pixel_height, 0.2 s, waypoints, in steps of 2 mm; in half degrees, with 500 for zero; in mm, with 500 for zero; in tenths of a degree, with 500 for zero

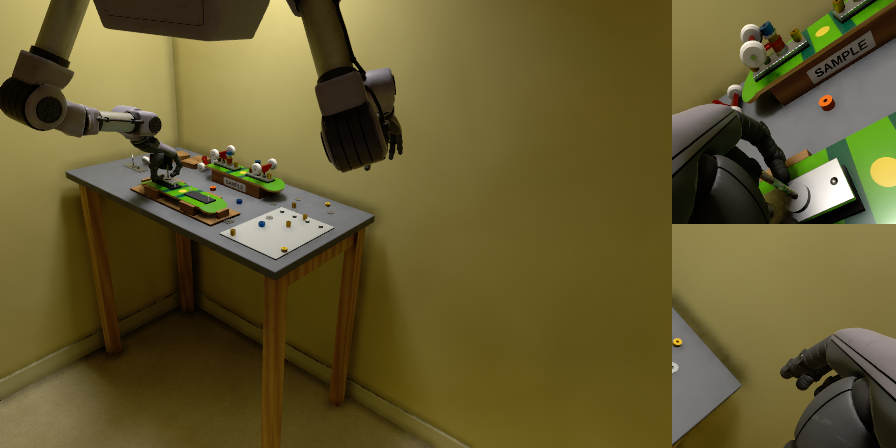R 127 343 1128, 0 100 0, 34 0 94, 96, tips 15 -12 123, 26 105 124, 5 106 125, -16 106 122, -40 102 103. L -477 515 1321, 0 100 0, -43 0 -90, 15, tips 15 -25 109, 23 -65 110, 5 -45 64, -12 -42 56, -28 -40 51. Base. Camera 1348, 4 43 90, 100 -8 0

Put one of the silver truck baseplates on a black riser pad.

R373159503 L165179416500500500485t501493498i500507497m500500500r500500500l500500500 B500500500
